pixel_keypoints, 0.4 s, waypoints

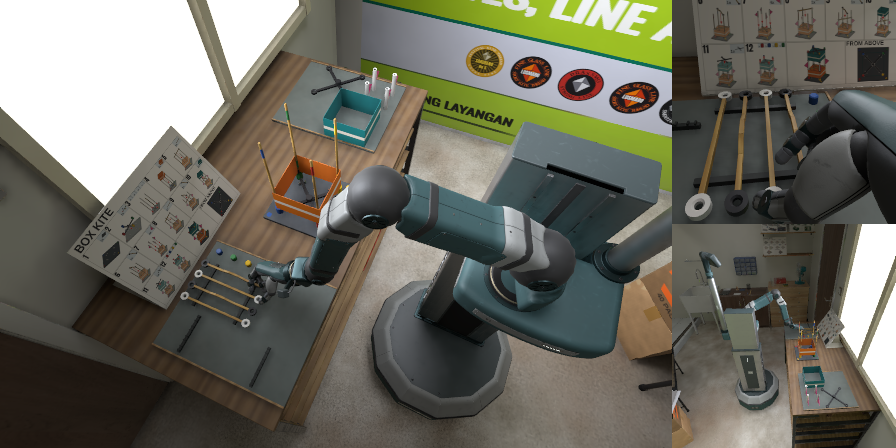R -214 188 1060, -45 75 49, -66 -65 38, 18, tips 15 24 124, 16 69 125, 6 43 75. Base. Camera 1076, -3 -48 -88

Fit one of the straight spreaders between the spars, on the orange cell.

R439564534427614534421602531t500500500i500500500m500500500 B500500500
